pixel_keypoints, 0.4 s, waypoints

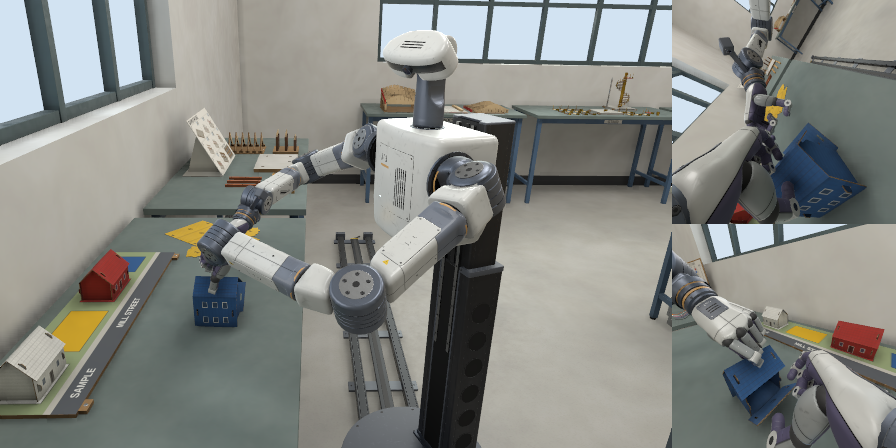R -274 113 1314, 18 93 -31, -90 3 -43, 32, tips 15 15 108, 16 79 109, 6 43 74, -10 40 66, -21 39 60. L -288 142 1221, -36 80 49, -2 52 -86, 19, tips 17 -23 107, 17 -71 108, 6 -43 74, -10 -40 66, -21 -39 60. Base. Camera 673, 2 -93 -36

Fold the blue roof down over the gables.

R383489495404552516383558508t500500500i500500500m500500500l500500500 L393529514378598502381589499t501501500i500501499m500500500r499500500l500501500 B500500500
